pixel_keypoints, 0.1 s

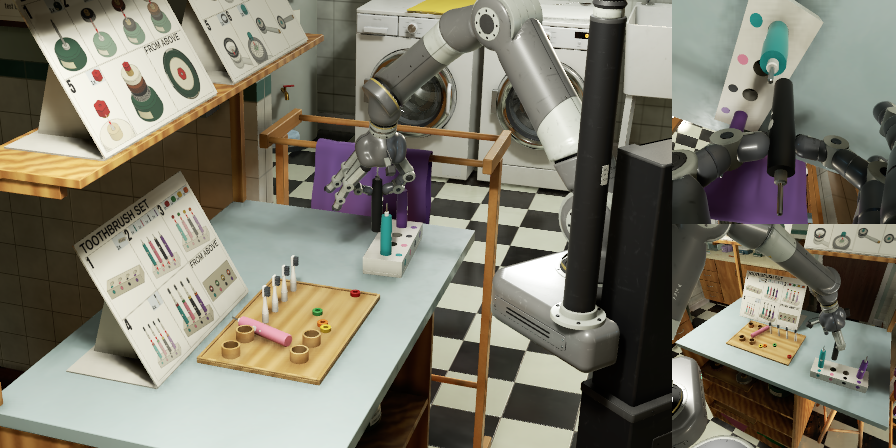R 91 -71 2405, -5 74 67, -99 6 -14, 19, tips 0 -24 157, 30 94 176, 0 18 159, -30 103 174. Camera 1867, 0 -92 -38

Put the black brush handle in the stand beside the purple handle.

R556391515556451514546452515t500508496i500500500m500486493r500505496
